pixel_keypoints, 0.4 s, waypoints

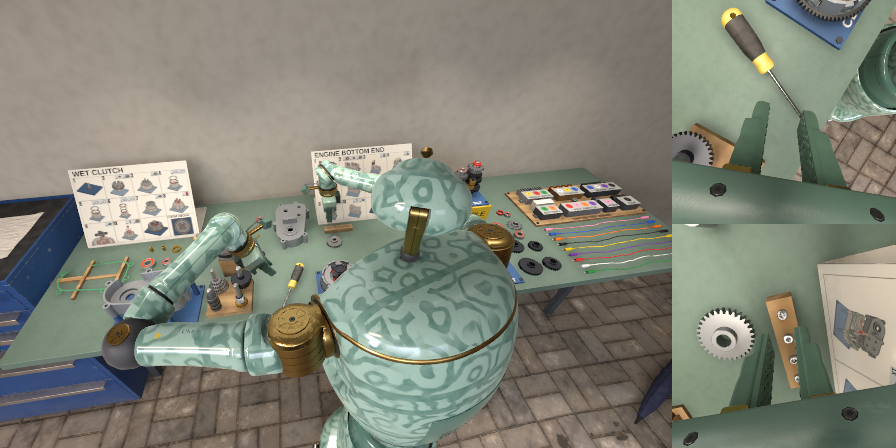R -28 -27 1215, 2 74 67, -16 -66 73, 19. L -195 129 899, 37 55 75, 47 59 -66, 25. Base. Camera 865, -1 -75 -67

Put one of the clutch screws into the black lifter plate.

R490467527492506526490497525 L409534500
